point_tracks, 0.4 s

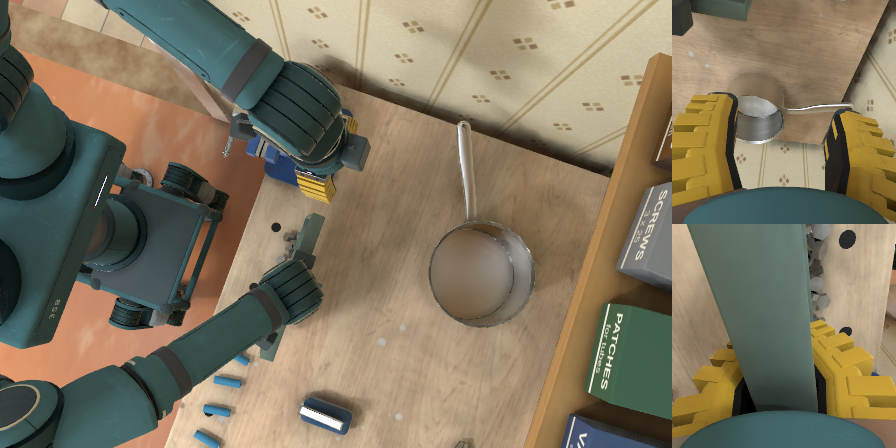R -65 101 967, -3 6 100, -94 -34 -1, 3. L -5 -80 739, 17 14 98, 34 -94 7, 55. Camera 1985, -1 -8 -100
0: (292.1, 288.1, 0.848)
1: (301.8, 286.8, 0.968)
2: (288.6, 282.1, 0.967)
10: (310.9, 131.6, 0.622)
11: (341.1, 131.3, 0.742)
12: (321.0, 187.0, 0.736)

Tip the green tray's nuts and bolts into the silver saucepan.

0: (278.6, 299.3, 0.833)
1: (285.5, 282.8, 0.953)
2: (274.5, 277.3, 0.951)
10: (310.5, 131.7, 0.622)
11: (340.6, 132.0, 0.741)
12: (321.0, 186.4, 0.736)
